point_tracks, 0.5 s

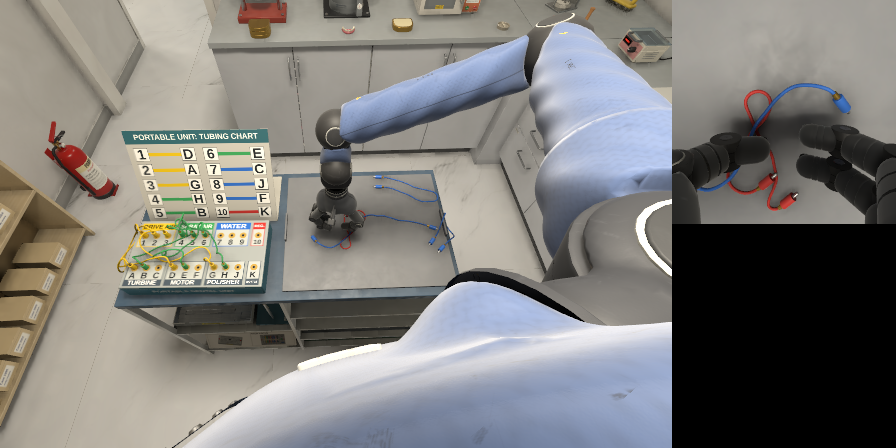R 3 7 980, 1 52 85, -97 -20 14, 24, tips 0 -24 159, 15 22 160, -15 22 160. Base. Head -25 58. Camera 905, 0 -52 -85
0: (335.7, 202.9, 0.877)
1: (343.0, 226.7, 0.977)
2: (329.2, 223.8, 0.983)
3: (0.000, -0.024, 0.159)
4: (0.015, 0.022, 0.160)
5: (-0.015, 0.022, 0.160)
base: (0.000, 0.000, 0.000)
head: (-0.441, 1.017)

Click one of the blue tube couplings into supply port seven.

0: (332.6, 205.1, 0.871)
1: (339.6, 224.7, 0.979)
2: (326.8, 230.2, 0.969)
4: (0.015, 0.022, 0.159)
5: (-0.015, 0.023, 0.160)
head: (-0.439, 1.017)
